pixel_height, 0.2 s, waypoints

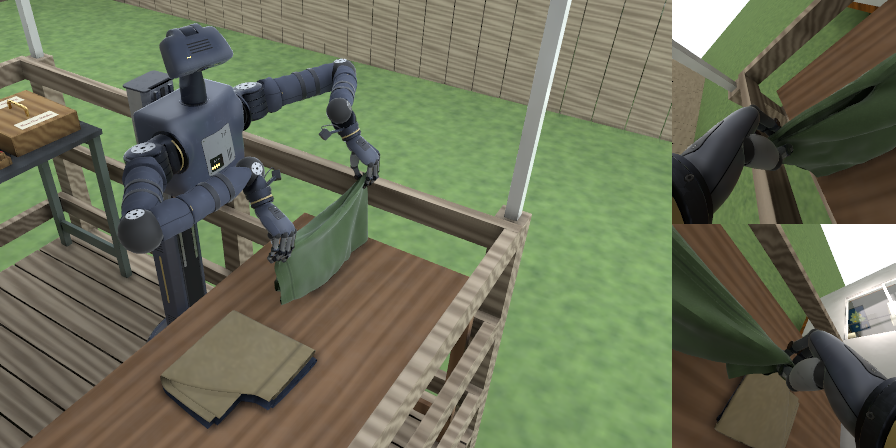R -134 986 1215, -17 96 -20, 87 5 -49, 0, tips 19 53 119, 23 64 127, 4 48 123, -12 49 122, -27 51 109. L 92 985 1566, -5 100 3, -84 -6 54, 0, tips 17 -45 122, 21 -59 126, 5 -56 125, -13 -51 122, -28 -53 109. Base. Camera 1224, 1 59 81, 100 -2 0

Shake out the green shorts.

R280257233500499499500t502526482i496468486m501496497r500501500l500501500 L364183234501500499500t503467479i499526488m500510494r500500500l500500500 B500500500
